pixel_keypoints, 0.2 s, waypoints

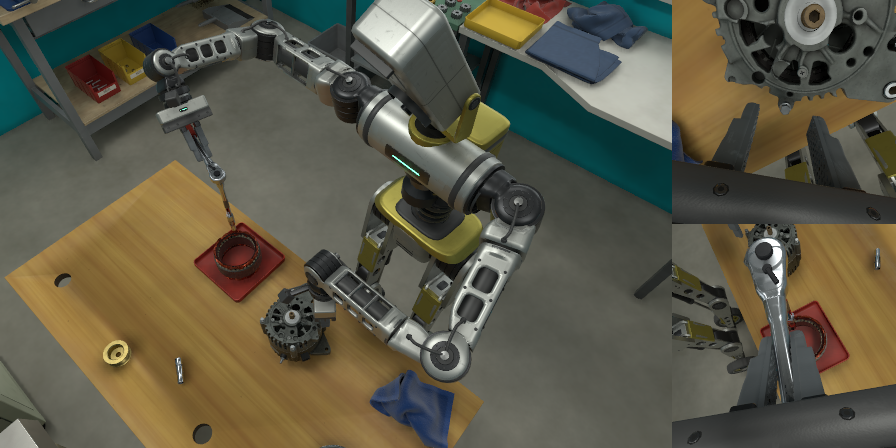R -307 -161 1091, 35 88 31, -84 44 -31, 13. L -26 210 1120, 0 58 82, -5 -81 58, 43. Base. Camera 1176, 0 -58 -82

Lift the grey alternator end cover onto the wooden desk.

R344320499371392497364397501 L487600513487620509489650514 B500500500
